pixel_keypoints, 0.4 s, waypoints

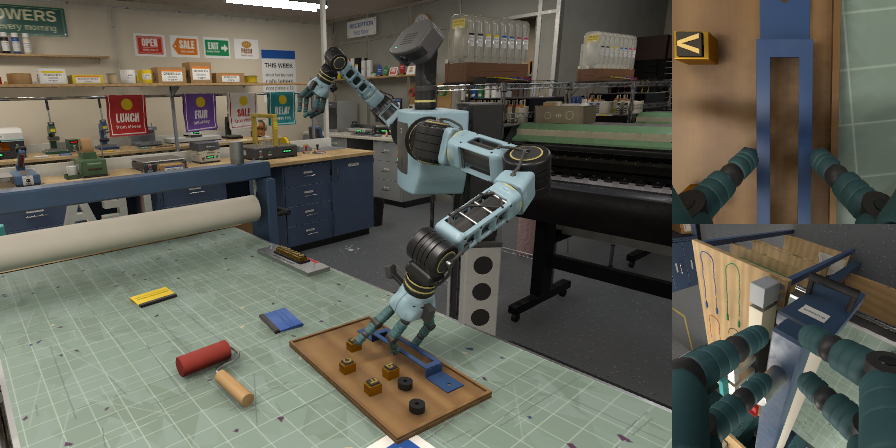R -111 -418 1794, -50 74 45, 65 66 -38, 18, tips 19 -17 131, 19 17 131, -19 17 131, -19 -17 131. L 128 228 959, -18 82 55, 85 -16 51, 112, tips 19 92 115, 19 -92 115, -19 -25 131, -19 26 131. Base. Camera 514, -3 -97 -26

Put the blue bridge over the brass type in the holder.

R485290500467328499472335501t500500499i500500501m500500501r500501499 L579577490t500500500i500500499m500513497r500487497 B500500500
